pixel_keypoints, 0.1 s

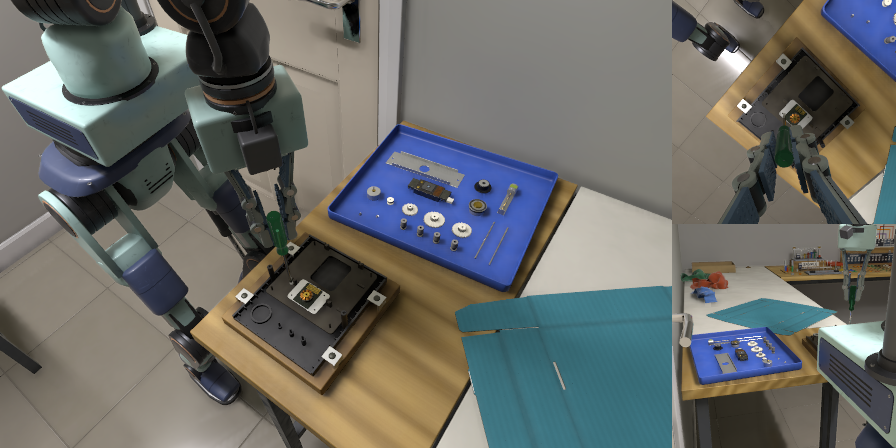R -71 2 533, 7 65 76, 93 -31 19, 16. Base. Camera 585, -6 -65 -75

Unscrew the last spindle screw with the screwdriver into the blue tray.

R435366506446484516463480504 B500500500
